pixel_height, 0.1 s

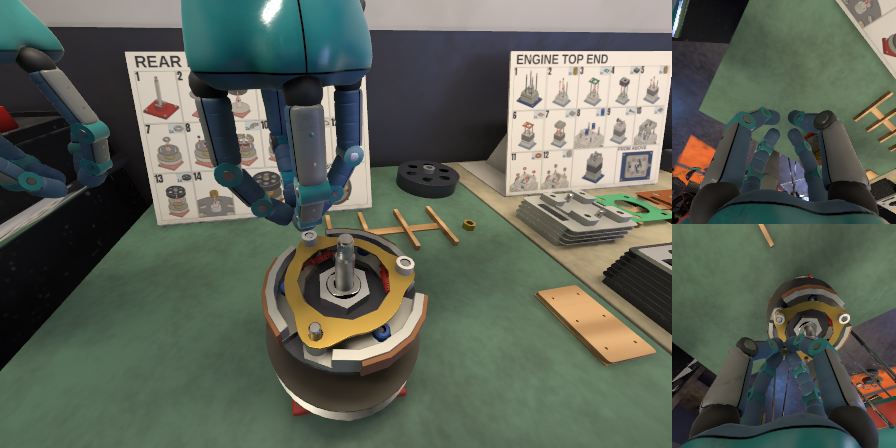R -27 89 135, 0 100 -1, 37 -1 -93, 8, tips 0 -10 123, 11 0 123, 0 11 123, -11 0 123. L -226 83 175, 1 100 0, -3 1 100, 18, tips 0 15 123, 15 0 123, 0 -16 124, -15 0 123. Base. Head -9 38. Camera 270, 0 62 79, 100 0 0

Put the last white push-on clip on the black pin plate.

R298204181500500500492t500506497i491499495m500491495r509499495 L067172187500500500499t500499500i500500501m500500500r500500500 B480500499
